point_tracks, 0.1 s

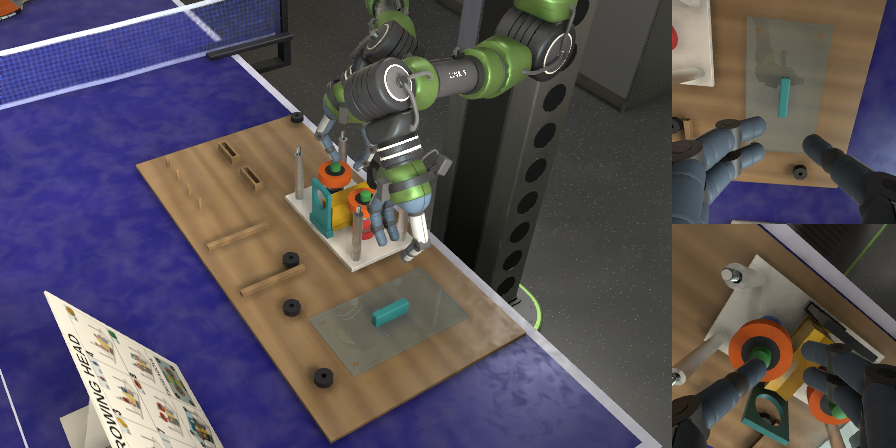R 21 -121 1299, -2 75 66, 96 19 -18, 27, tips 0 -23 145, 12 22 147, -12 22 147. L 91 29 1061, -2 75 66, 54 56 -63, 29, tips 0 24 145, 12 -22 147, -12 -22 147. Base. Camera 901, 2 -75 -66
0: (348.6, 99.2, 1.219)
1: (333.8, 154.0, 1.303)
2: (359.0, 158.5, 1.294)
3: (0.000, -0.023, 0.145)
4: (0.012, 0.022, 0.147)
5: (-0.012, 0.022, 0.147)
10: (403.5, 178.5, 0.981)
11: (406.4, 252.3, 1.045)
12: (387.0, 233.1, 1.076)
13: (0.000, 0.024, 0.145)
14: (0.012, -0.022, 0.147)
15: (-0.012, -0.022, 0.147)
base: (0.000, 0.000, 0.000)

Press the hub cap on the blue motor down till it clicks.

0: (348.5, 100.1, 1.220)
1: (333.7, 154.8, 1.304)
2: (358.9, 159.3, 1.296)
3: (0.000, -0.022, 0.145)
10: (403.1, 180.0, 0.983)
11: (406.1, 253.6, 1.047)
12: (386.6, 234.4, 1.078)
